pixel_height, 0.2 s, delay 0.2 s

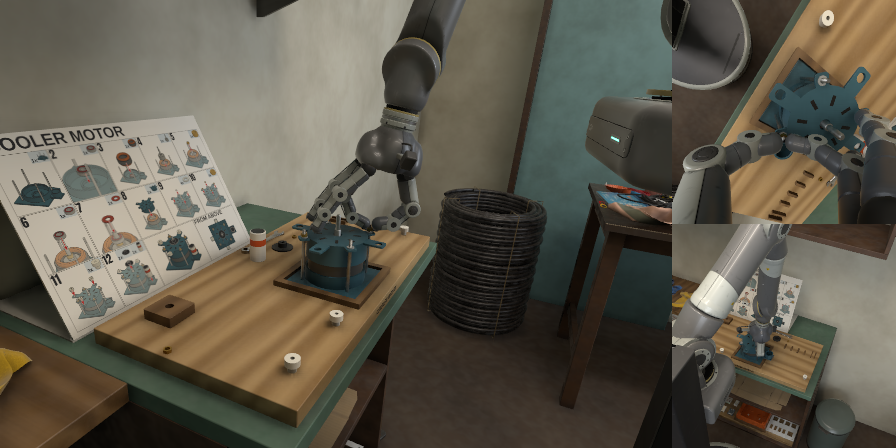R 75 260 723, -18 98 -6, -98 -18 -12, 2, tips 0 -14 158, 30 97 175, 0 12 161, -30 99 175. Camera 379, 2 34 94, 100 -6 0

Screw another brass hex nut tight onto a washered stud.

R369227117481606493498t500508495i500498501m500486491r500499501
